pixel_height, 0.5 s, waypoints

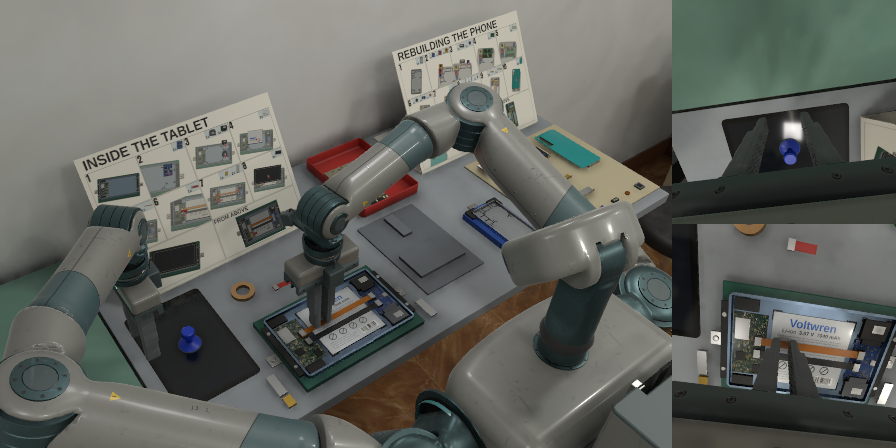R 1 984 844, -1 100 0, 81 0 59, 13. L -303 953 756, 0 100 -1, -59 0 81, 50. Camera 1022, 2 66 75, 100 -3 0

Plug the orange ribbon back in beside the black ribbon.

R337308036500501499500 L143340070500500500500
